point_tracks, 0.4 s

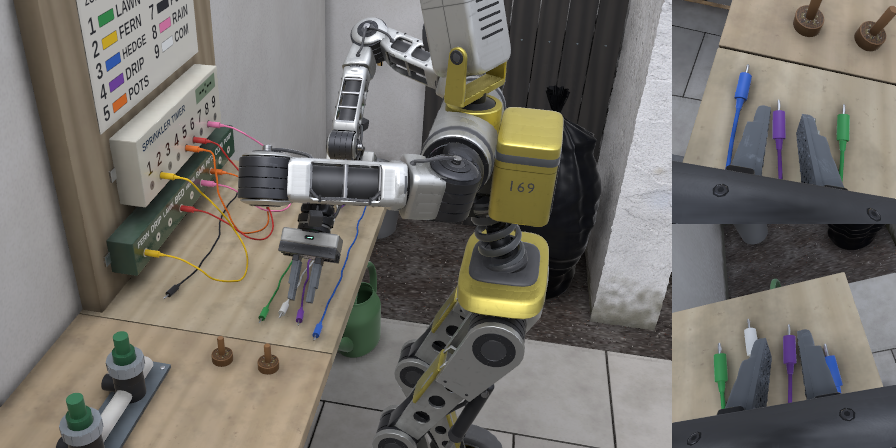R 50 -120 1825, 17 23 96, 97 12 -20, 25. L -65 133 1418, -18 96 -21, -97 -14 22, 25. Base. Camera 909, 0 -85 -53
0: (348.1, 157.7, 1.710)
1: (346.9, 172.4, 1.830)
2: (364.9, 174.3, 1.821)
10: (312.3, 232.5, 1.443)
11: (288.9, 292.2, 1.423)
12: (311.6, 295.9, 1.413)
base: (0.000, 0.000, 0.000)

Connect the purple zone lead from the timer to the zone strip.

0: (346.8, 157.8, 1.715)
1: (347.6, 173.1, 1.833)
2: (364.2, 175.2, 1.823)
10: (309.4, 233.7, 1.445)
11: (289.2, 294.3, 1.422)
12: (310.7, 296.9, 1.415)
